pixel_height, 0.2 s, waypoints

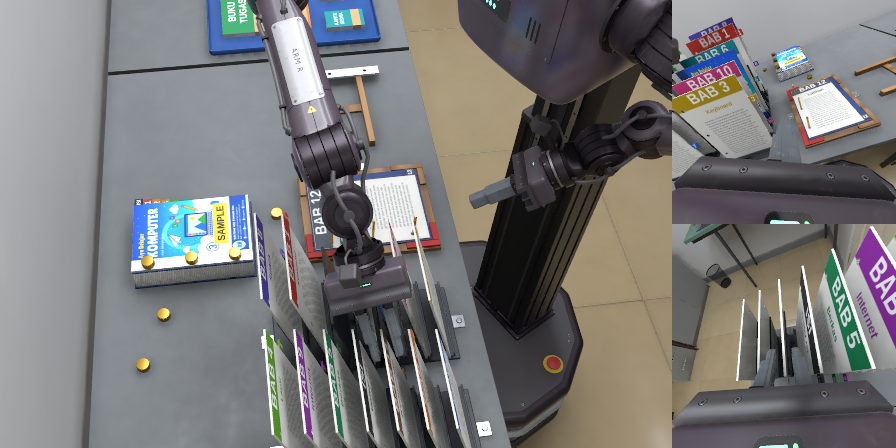R 74 1030 520, 28 74 -61, -96 26 -12, 22. L 238 1079 817, -86 51 -9, 12 35 93, 0. Base. Camera 1252, 0 82 58, 100 0 0

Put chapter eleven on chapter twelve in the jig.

R385347221500500500478 L477199173500500500500 B500500500
